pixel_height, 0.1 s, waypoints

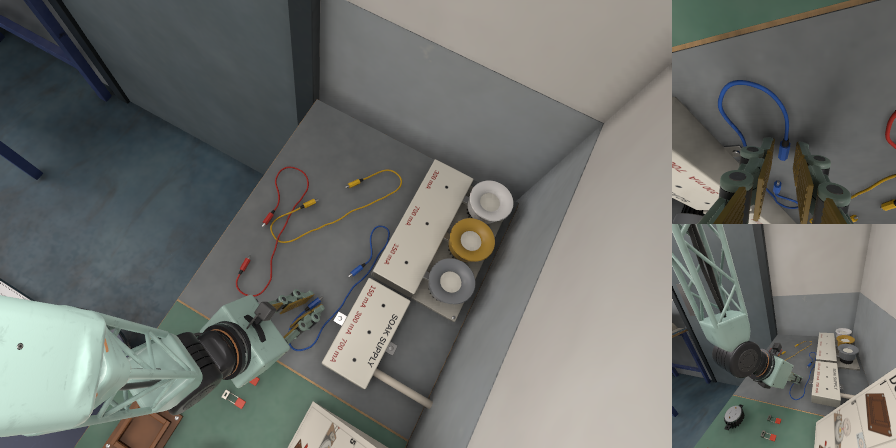R -23 940 141, 51 77 40, -61 0 79, 24. Base. Camera 969, 4 94 33, 100 -4 0

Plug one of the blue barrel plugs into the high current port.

R307306028500500500490 B500500500
